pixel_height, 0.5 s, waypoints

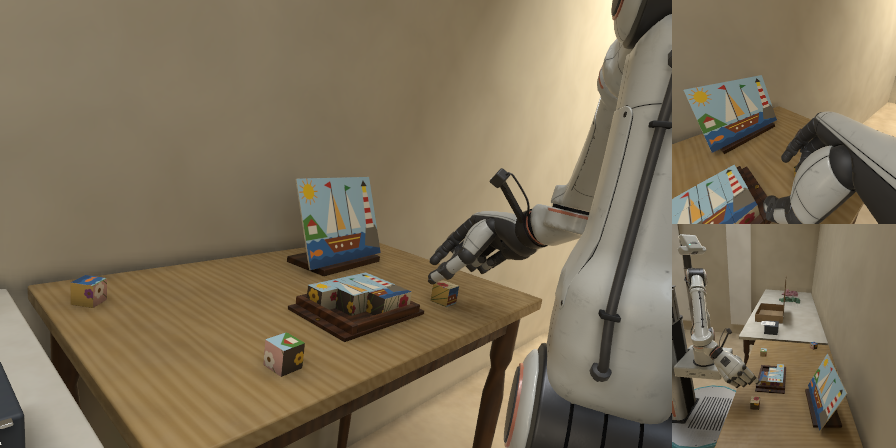R 228 250 863, -61 75 24, 21 -13 97, 39, tips 21 25 176, 21 108 178, 9 62 105, -14 57 94, -30 56 84. Base. Camera 349, 2 21 98, 99 -11 0

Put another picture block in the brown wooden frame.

R475275080491563515501t500500500m500500500r500501499l500500500
